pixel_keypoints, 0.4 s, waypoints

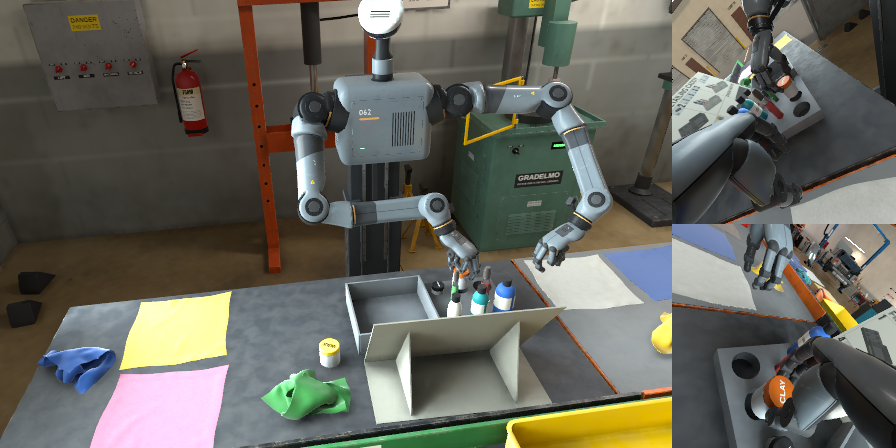R 374 142 1445, 3 87 50, 73 32 -60, 37, tips 17 16 123, 26 71 125, 6 69 125, -14 43 56. L 626 117 1432, 4 87 49, 95 -18 24, 44, tips 17 -16 124, 26 -77 125, 6 -77 124, -13 -41 66. Base. Camera 1782, -4 -87 -50

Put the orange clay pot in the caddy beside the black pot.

R627522504618569500630577507t503528493i499485497m500488496r500500500 L718505500719554499702560501t500500500i500501500m500500500r500500500 B500500500
